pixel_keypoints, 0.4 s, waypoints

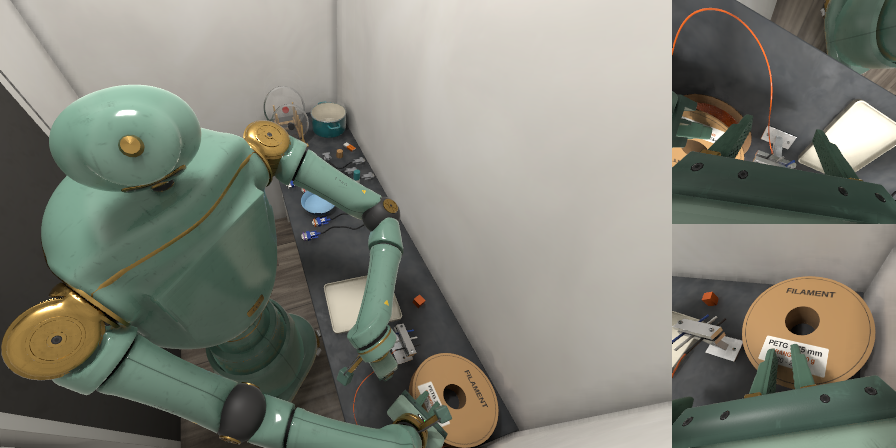R 219 417 721, 54 3 84, 69 57 -46, 20. L 96 329 753, 14 56 82, -50 -67 54, 84. Base. Camera 897, -1 -62 -78

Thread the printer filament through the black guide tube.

R575804503585754503599775503 L535696496536702469542712530 B500500500
